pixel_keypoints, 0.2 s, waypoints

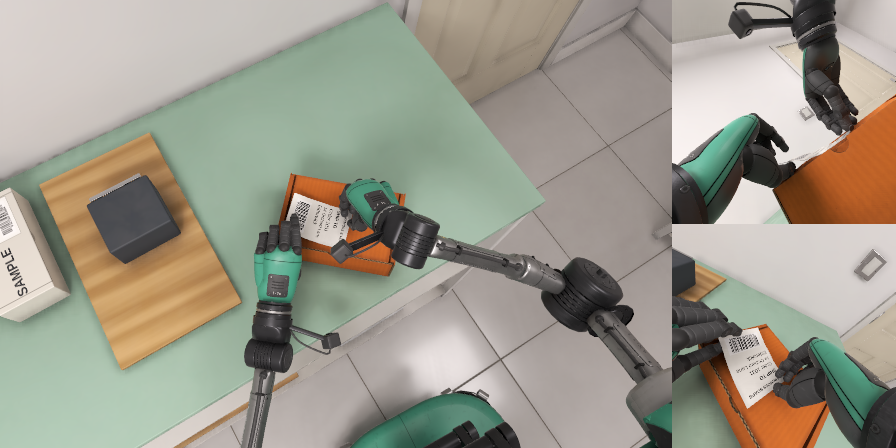R 25 -13 927, -21 29 94, -31 -93 21, 7, tips 15 36 125, 21 57 126, 4 59 126, -13 57 122, -28 60 109. L -76 5 904, 3 -74 67, -14 66 74, 8, tips 15 -31 125, 15 -63 126, 6 -43 74, -10 -40 66, -21 -39 60. Base. Camera 962, 2 -35 -94

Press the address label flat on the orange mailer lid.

R529456515515502512510477514t496497501i500501500m500505503r500500500l500500500 L450583502456507500456495505t500497500i500503500m500500500r500500500l500500500 B500500500
